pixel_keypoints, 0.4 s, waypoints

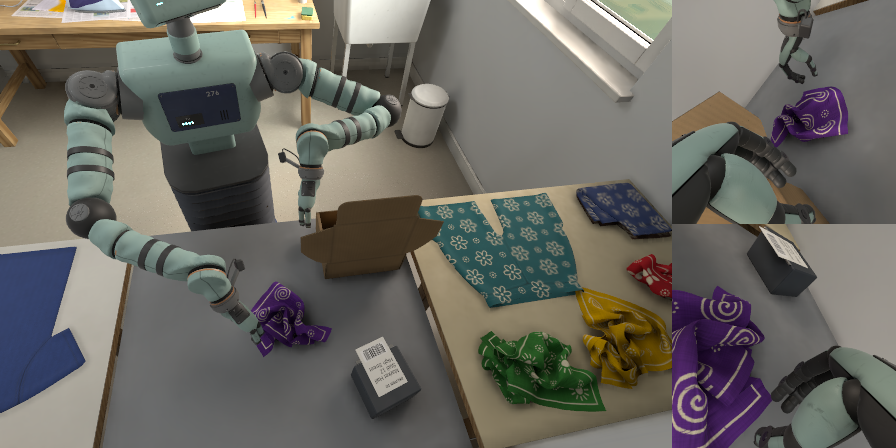R -208 261 870, -7 59 81, 73 58 -36, 25, tips 12 21 105, 18 58 106, 3 58 106. L -83 -19 957, -6 59 80, 0 -81 59, 28, tips 13 -19 105, 18 -59 105, 3 -59 105. Base. Camera 1704, 6 -59 -80

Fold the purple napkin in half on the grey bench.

R410630501410648502423670499t500498500m500502500 L468443500469476502468501497t500500500i500501500m500501500 B500500500
